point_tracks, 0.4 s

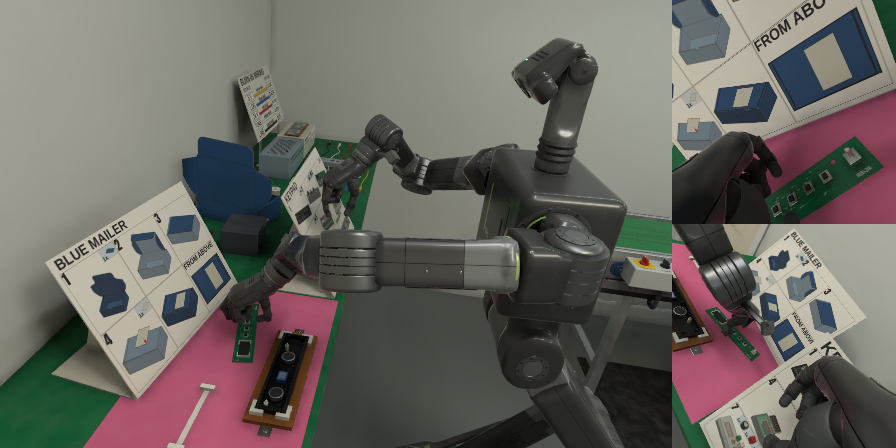R 5 -30 1207, -8 90 44, -94 7 -32, 18, tips 15 23 124, 15 71 125, 6 43 74, -10 40 66, -21 39 60. L -202 222 1107, -8 89 44, 99 4 10, 24, tips 16 -20 110, 16 -73 110, 6 -44 71, -10 -40 63, -21 -40 57. Base. Camera 726, 8 -89 -44
0: (341.2, 165.1, 1.155)
1: (344.1, 210.4, 1.214)
2: (329.5, 211.4, 1.201)
3: (0.015, 0.023, 0.124)
4: (0.015, 0.071, 0.125)
5: (0.006, 0.043, 0.074)
6: (-0.010, 0.040, 0.066)
7: (-0.021, 0.039, 0.060)
10: (246.2, 276.0, 1.055)
11: (255.9, 320.8, 1.109)
12: (236.5, 320.5, 1.105)
13: (0.016, -0.020, 0.110)
14: (0.016, -0.073, 0.110)
15: (0.006, -0.044, 0.071)
16: (-0.010, -0.040, 0.063)
17: (-0.021, -0.040, 0.057)
base: (0.000, 0.000, 0.000)

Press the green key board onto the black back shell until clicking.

0: (341.1, 165.2, 1.155)
1: (344.1, 210.4, 1.214)
2: (329.4, 211.4, 1.201)
3: (0.015, 0.024, 0.124)
4: (0.015, 0.070, 0.125)
7: (-0.021, 0.039, 0.059)
10: (246.1, 282.8, 1.064)
11: (257.5, 326.9, 1.120)
12: (234.6, 326.5, 1.114)
13: (0.015, -0.014, 0.108)
14: (0.015, -0.079, 0.109)
15: (0.006, -0.043, 0.075)
16: (-0.010, -0.040, 0.066)
17: (-0.021, -0.039, 0.059)
